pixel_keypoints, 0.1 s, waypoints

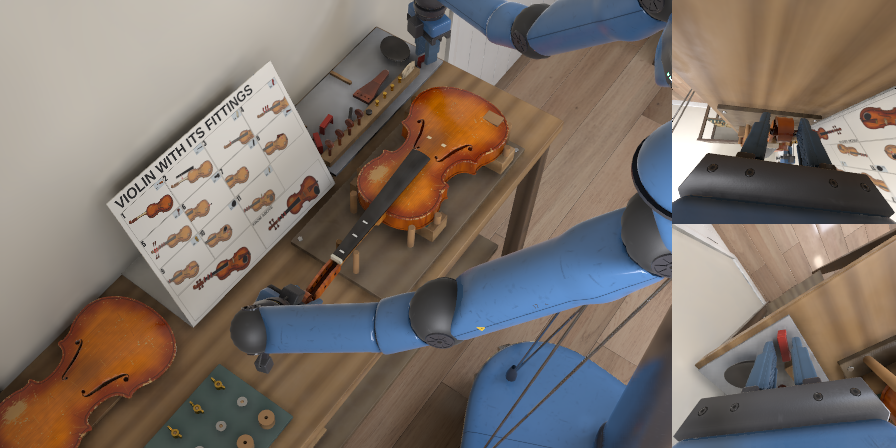R 199 -377 2081, 2 57 82, 53 69 -49, 24. L -57 137 1696, 33 -14 94, -85 -48 23, 39. Base. Camera 2378, -2 -57 -82

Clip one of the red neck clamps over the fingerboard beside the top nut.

R592183501586241497591249503 L442635500463608497472617503 B500500500
